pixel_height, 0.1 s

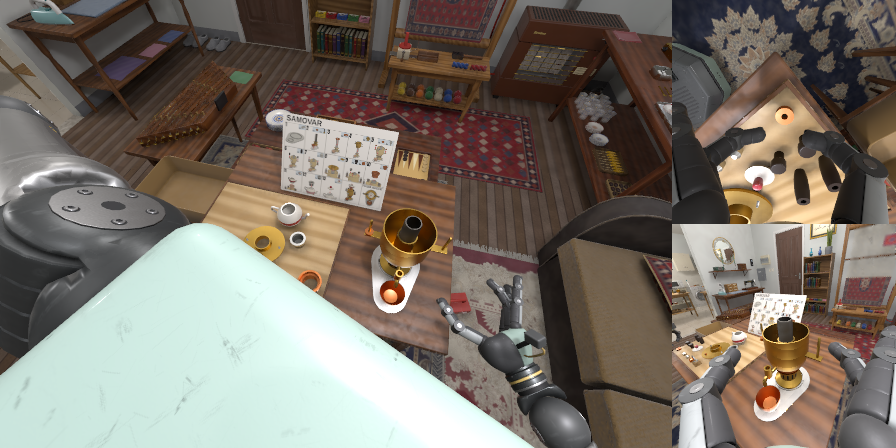R 283 560 172, -33 9 94, 94 -1 34, 103, tips 0 -61 145, 23 102 130, 0 60 147, -23 102 129. L -522 819 394, 1 100 0, -49 1 87, 38, tips 0 28 129, 23 -102 130, 0 -27 131, -23 -103 129. Base. Head 35 58. Camera 870, 0 85 53, 100 0 0

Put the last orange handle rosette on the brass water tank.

R468295310500500500501t500500500i500499500m500500500r500501499 L181253046500500500501t500500500i500500500m500501500r500500500 B500500500
